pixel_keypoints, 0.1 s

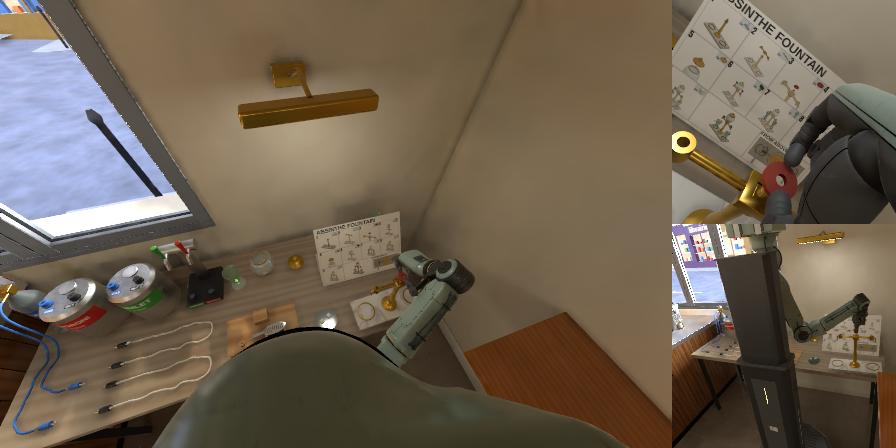R 247 194 826, -1 63 77, -30 -74 60, 16, tips 23 31 129, 23 79 131, 8 54 76, -14 52 68. Base. Head -18 50. Camera 1042, 0 -64 -77

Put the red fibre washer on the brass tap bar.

R573553508567581512564574501t500504498i501494498m500500500r500500500 B500500500 E500500
